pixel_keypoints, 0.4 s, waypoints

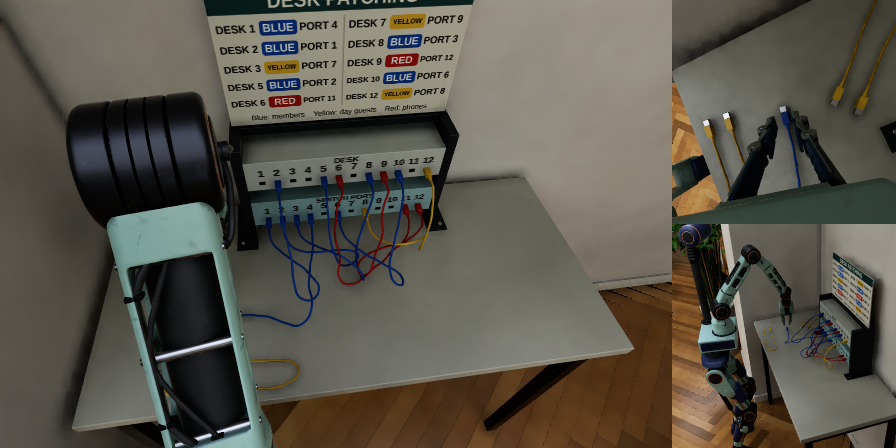R -306 159 840, -35 59 73, 2 -77 64, 27. Base. Camera 820, 2 -64 -77

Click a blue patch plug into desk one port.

R364584540357639538363611537 B500500500
